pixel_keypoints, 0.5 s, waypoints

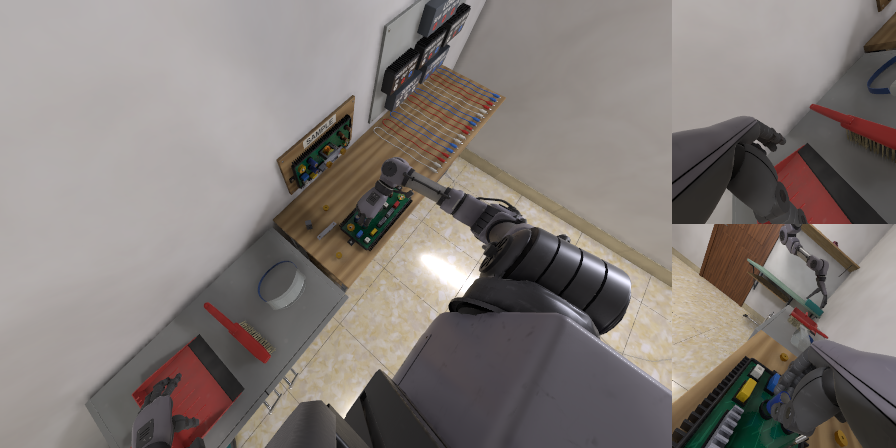R 118 -10 849, -12 48 87, -65 62 -43, 10, tips 15 33 124, 21 57 126, 5 59 125, -12 43 56, -28 40 51. L -385 449 567, -9 37 92, 63 74 -24, 96, tips 15 12 123, 26 -105 124, 5 -106 125, -16 -106 122, -40 -102 103. Base. Camera 1666, 0 -36 -93

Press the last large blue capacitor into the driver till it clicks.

R536470506531494503529498509t504527488i499484494m500487494r500500500l500499501 L317792501359795501338731501 B500500500
